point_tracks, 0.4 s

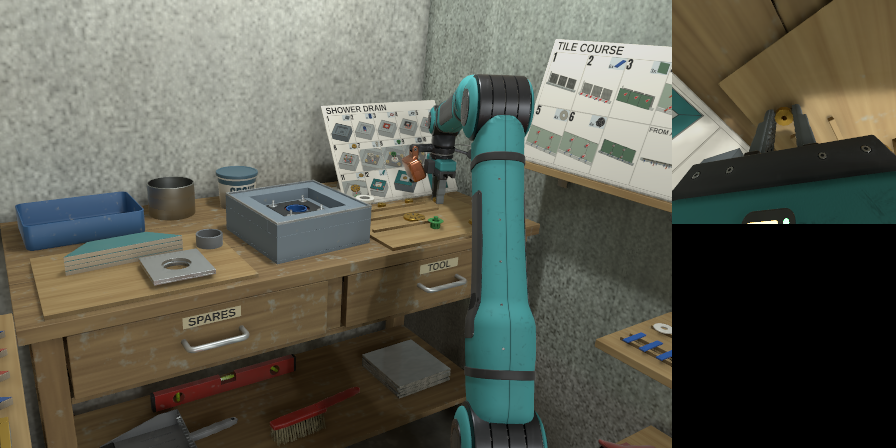R 294 -75 1707, -4 94 34, 22 33 -92, 24. Camera 517, 3 -94 -34
0: (440.6, 156.5, 1.666)
1: (433.8, 194.9, 1.727)
2: (439.5, 199.3, 1.687)

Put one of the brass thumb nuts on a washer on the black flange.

0: (440.6, 153.3, 1.663)
1: (434.5, 192.3, 1.719)
2: (438.8, 195.6, 1.689)
